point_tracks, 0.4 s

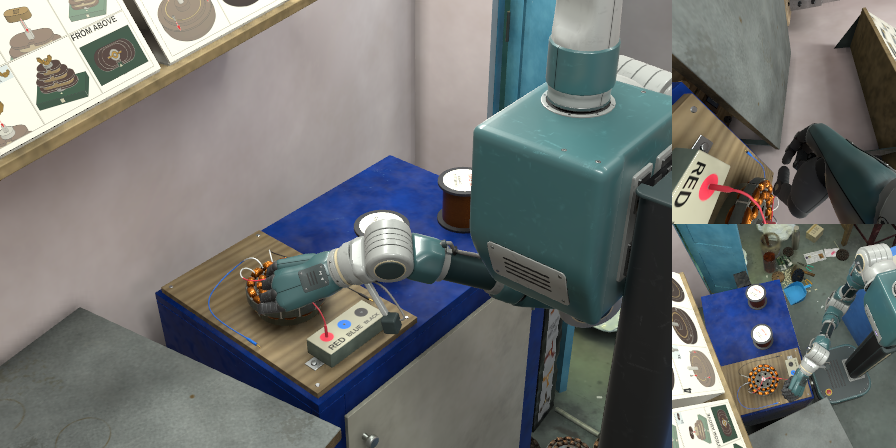R -91 125 1394, -42 25 87, -85 22 -48, 0, tips 18 37 104, 19 56 106, 6 44 73, -10 40 65, -21 39 58. Base. Camera 969, -5 -83 -56
0: (307.7, 287.9, 1.289)
1: (283.0, 300.6, 1.398)
2: (271.8, 304.0, 1.389)
3: (0.018, 0.037, 0.104)
4: (0.019, 0.056, 0.106)
5: (0.006, 0.044, 0.073)
6: (-0.010, 0.040, 0.065)
7: (-0.021, 0.039, 0.058)
base: (0.000, 0.000, 0.000)

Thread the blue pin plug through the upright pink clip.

0: (259.2, 274.7, 1.316)
1: (251.2, 303.9, 1.422)
2: (238.9, 306.6, 1.415)
3: (0.017, 0.035, 0.106)
4: (0.018, 0.059, 0.108)
5: (0.006, 0.044, 0.074)
7: (-0.021, 0.039, 0.059)
